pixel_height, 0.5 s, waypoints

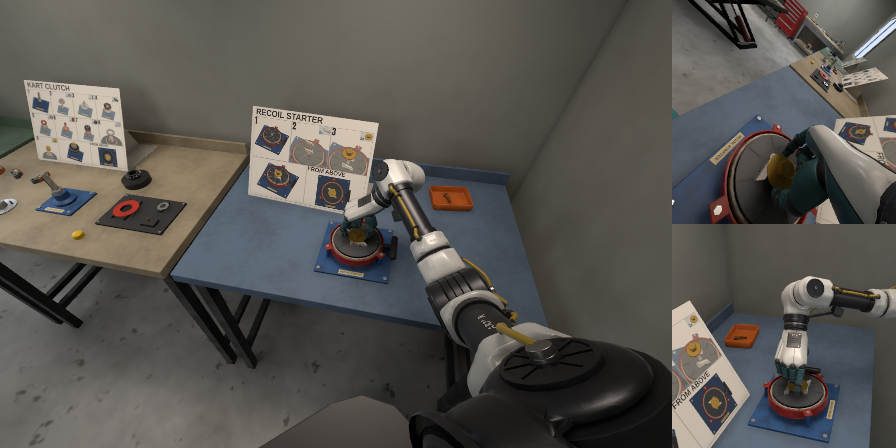R 59 619 549, 1 100 0, -100 1 7, 27, tips 10 18 124, 16 76 125, 6 45 63, -10 43 56, -22 42 51. Base. Camera 690, 0 72 69, 100 0 0

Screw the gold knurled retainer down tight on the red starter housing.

R356234072500515500485t512532491i503469491m500499501r500500500l500500500 B500500500
